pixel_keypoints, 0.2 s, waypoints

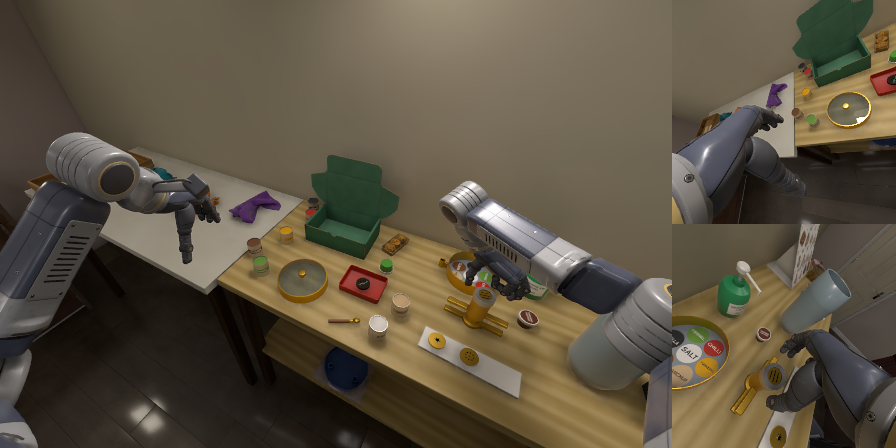R 349 142 648, -1 77 63, 92 25 -29, 72, tips 13 3 124, 24 89 126, 6 90 126, -10 41 64, -22 39 56. L -264 23 562, 0 78 63, -9 62 -78, 96, tips 15 12 123, 21 -106 124, 4 -106 125, -13 -107 122, -28 -104 102. Base. Camera 1387, 0 -78 -63

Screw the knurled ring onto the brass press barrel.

R681516438637572440679586451t501501500i500500500m500501499r500500502l500501502 L345437499351548499378489499 B500500500
